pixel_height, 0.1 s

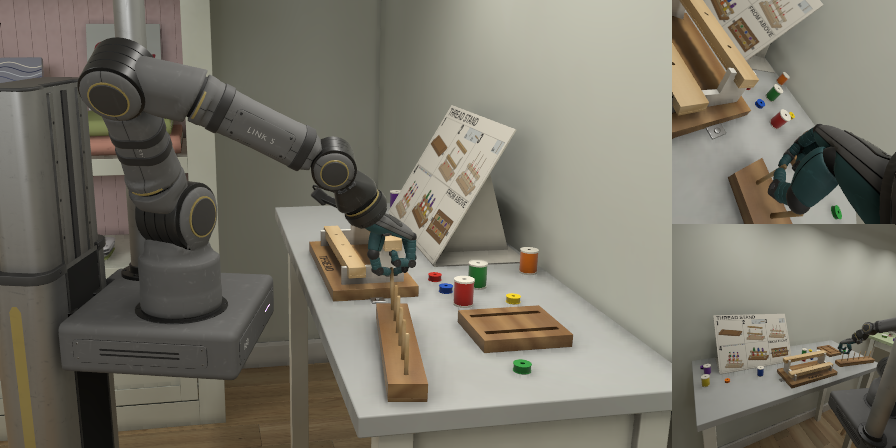R 89 387 1127, 0 100 0, 92 0 39, 0, tips 15 30 90, 16 46 92, 5 36 59. Base. Camera 465, 0 26 97, 100 0 0

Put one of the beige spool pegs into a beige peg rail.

R388252110500500500500t500501499i500498499m500500501 B500500500
